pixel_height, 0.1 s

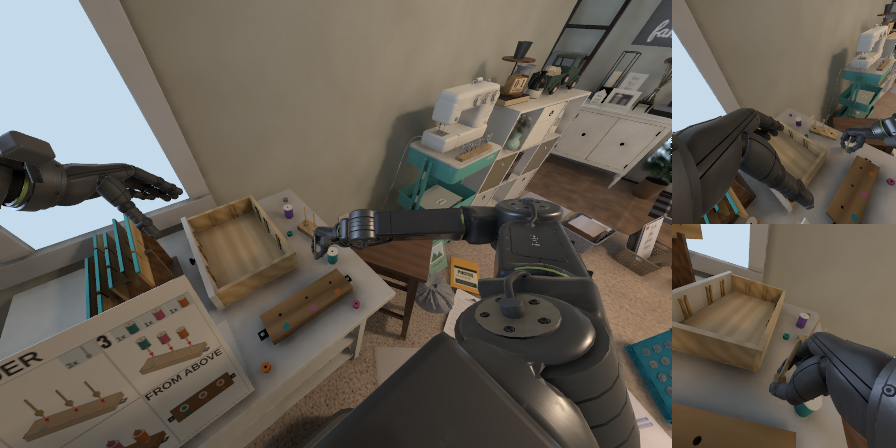R -57 508 407, -38 91 -17, -42 0 91, 5, tips 14 27 104, 14 51 105, 5 38 53, -9 36 47, -18 35 43. L -270 233 273, 49 87 9, 18 0 -98, 81, tips 13 10 103, 18 -89 104, 3 -90 105, -11 -90 102, -24 -88 86. Base. Head -34 44. Camera 605, 0 70 72, 100 0 0

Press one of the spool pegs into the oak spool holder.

R305269101499482500495t502514496i502487495m500500500r500500500l500500500 L164209372i500500500m500500500 B500500500
